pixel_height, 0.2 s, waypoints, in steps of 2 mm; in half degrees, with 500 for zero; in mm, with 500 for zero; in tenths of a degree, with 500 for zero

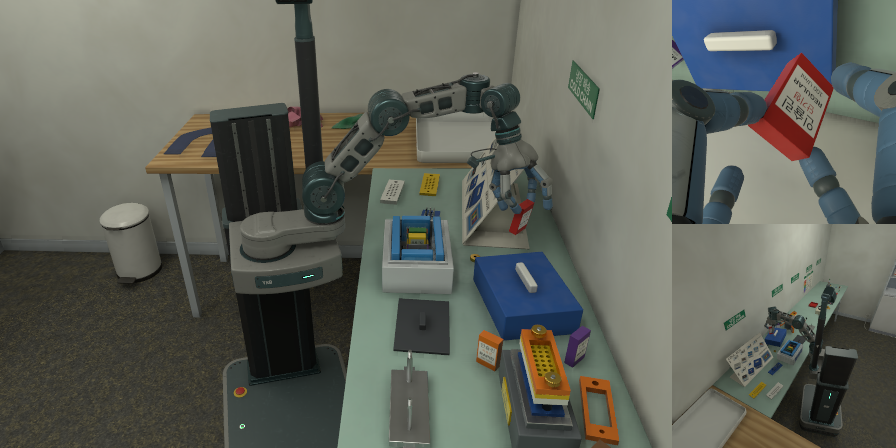R 433 697 1219, 25 93 -27, 73 1 69, 43, tips 0 -31 157, 59 0 161, 0 31 157, -63 0 161. Base. Camera 1789, -3 52 86, 100 5 0

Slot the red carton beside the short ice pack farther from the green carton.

R505205544497512502485t500508497i507500500m500486495r493500499 B500500500
